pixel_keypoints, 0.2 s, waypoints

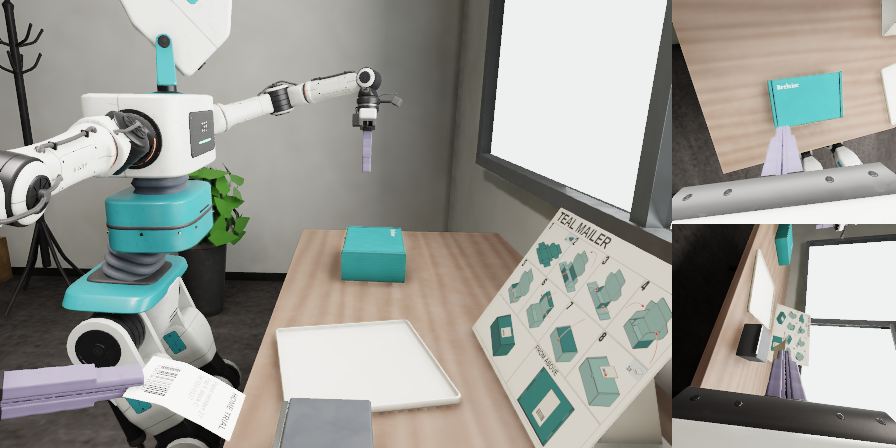R -211 160 493, 84 5 55, 23 -94 -26, 0. L 90 -166 1437, -2 100 9, -6 9 -99, 0. Base. Camera 1249, 1 -97 -26

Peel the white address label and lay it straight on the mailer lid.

R153757501294744500296719500 L530355500529415497529416503 B500500500
